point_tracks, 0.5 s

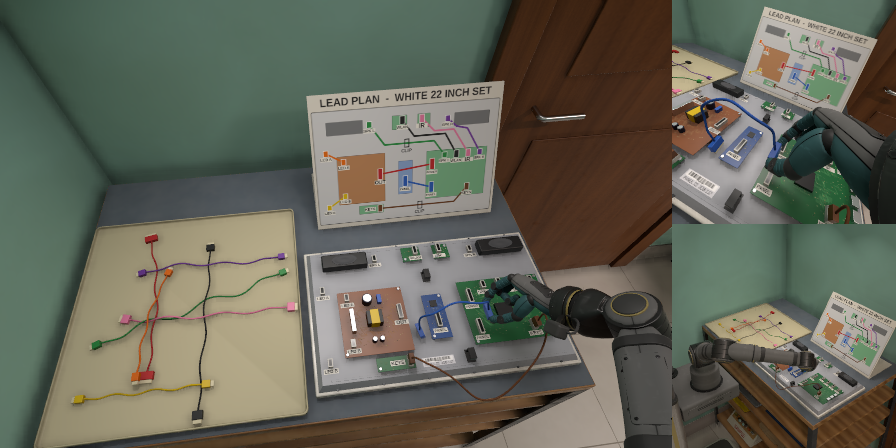R 273 148 691, -49 57 66, -13 -79 59, 13, tips 14 21 104, 13 55 105, 6 38 52. Base. Camera 1601, 0 -59 -81
0: (549.1, 274.1, 0.612)
1: (494.3, 316.1, 0.681)
2: (487.5, 298.7, 0.701)
3: (0.014, 0.021, 0.104)
4: (0.013, 0.055, 0.105)
5: (0.006, 0.038, 0.052)
base: (0.000, 0.000, 0.000)

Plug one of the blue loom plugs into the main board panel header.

0: (547.9, 289.3, 0.655)
1: (488.8, 322.8, 0.718)
2: (485.0, 312.6, 0.730)
3: (0.015, 0.033, 0.101)
4: (0.015, 0.043, 0.102)
5: (0.005, 0.038, 0.052)
